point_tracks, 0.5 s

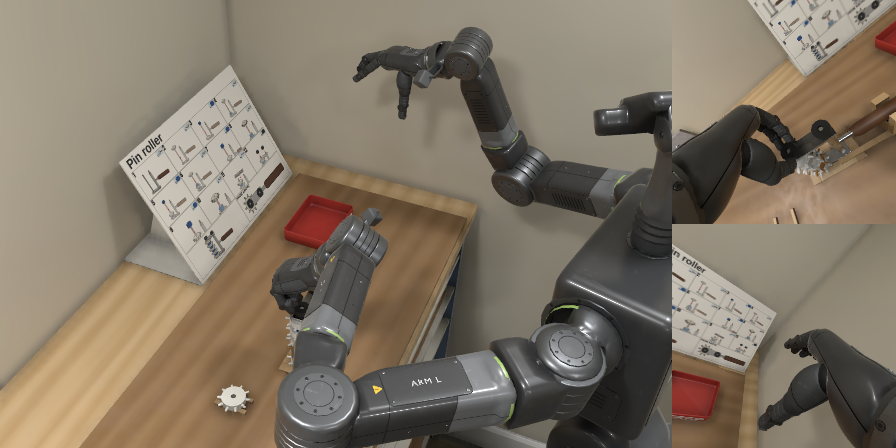R 88 -255 1508, -31 55 78, -72 -67 19, 96, tips 15 -12 123, 21 106 124, 4 106 125, -13 107 122, -28 104 102. L -58 142 1302, -1 76 65, 90 29 -33, 18, tips 15 -30 124, 24 -65 125, 6 -62 125, -10 -43 56, -22 -42 51. Base. Camera 1100, 1 -77 -64
0: (402.7, 49.4, 1.415)
1: (401.4, 112.5, 1.497)
2: (358.4, 75.0, 1.519)
3: (0.015, -0.012, 0.123)
4: (0.021, 0.106, 0.124)
5: (0.004, 0.106, 0.125)
6: (-0.013, 0.107, 0.122)
7: (-0.028, 0.104, 0.102)
10: (299.3, 254.5, 1.225)
11: (310.8, 310.0, 1.296)
12: (290.9, 302.7, 1.309)
13: (0.015, -0.030, 0.124)
14: (0.024, -0.065, 0.125)
15: (0.006, -0.062, 0.125)
16: (-0.010, -0.043, 0.056)
17: (-0.022, -0.042, 0.051)
base: (0.000, 0.000, 0.000)

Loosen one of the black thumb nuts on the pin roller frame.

0: (403.0, 49.2, 1.416)
1: (401.7, 112.3, 1.498)
2: (358.7, 74.9, 1.520)
10: (299.6, 253.7, 1.227)
11: (306.5, 303.2, 1.310)
12: (295.6, 309.0, 1.299)
13: (0.019, -0.046, 0.119)
14: (0.022, -0.056, 0.122)
15: (0.006, -0.057, 0.123)
16: (-0.010, -0.044, 0.055)
17: (-0.021, -0.041, 0.052)
